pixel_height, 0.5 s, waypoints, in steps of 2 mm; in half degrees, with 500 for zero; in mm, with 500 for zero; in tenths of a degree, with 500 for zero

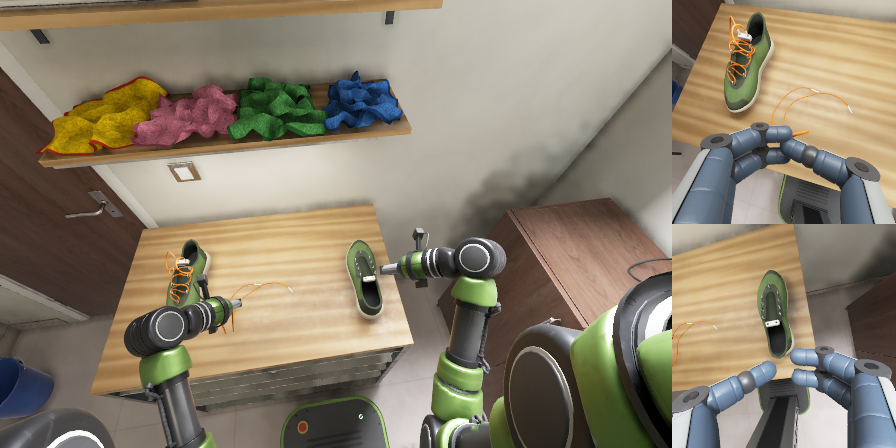R 165 650 332, -13 93 35, 99 11 7, 13, tips 0 -16 129, 12 15 131, -12 14 131. L -304 707 263, -26 86 44, 94 13 31, 0, tips 0 5 128, 12 -1 131, -12 1 130. Base. Camera 1832, 0 80 60, 100 0 0

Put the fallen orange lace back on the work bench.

R400271591500500500501t500501500i500500500m500500500 L282322488467444470500t500489492i500510494m500508495 B500500500
